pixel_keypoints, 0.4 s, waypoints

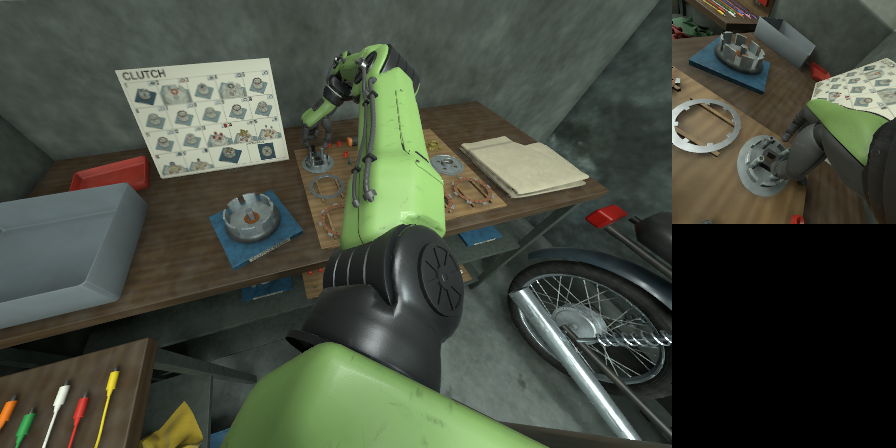R -61 -252 723, -1 64 76, -95 23 -21, 23, tips 15 21 124, 15 73 125, 7 43 74, -10 40 66. Base. Head -66 52. Camera 493, 0 -61 -79

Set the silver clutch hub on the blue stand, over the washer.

R478349549486399545476401550t500501500i500500500m500500499r500500500 B500500500
